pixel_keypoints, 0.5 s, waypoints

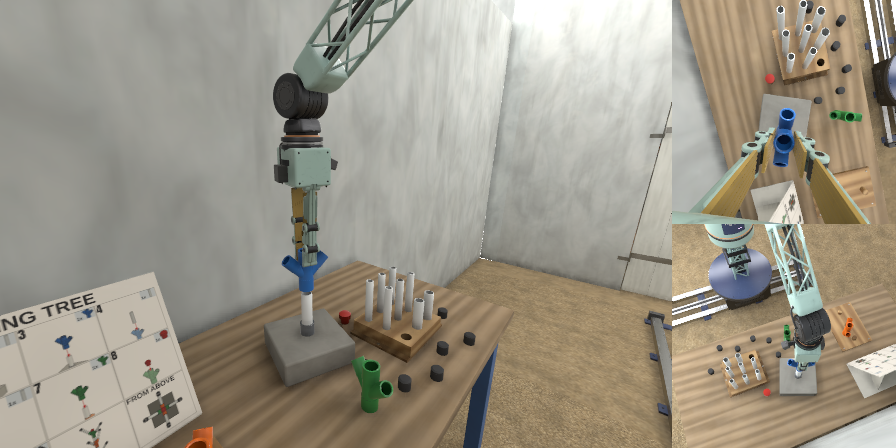R -72 67 724, 0 96 27, 46 24 -85, 35. Camera 534, 1 -96 -27

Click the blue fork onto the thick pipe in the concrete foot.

R467482511468553490471558531
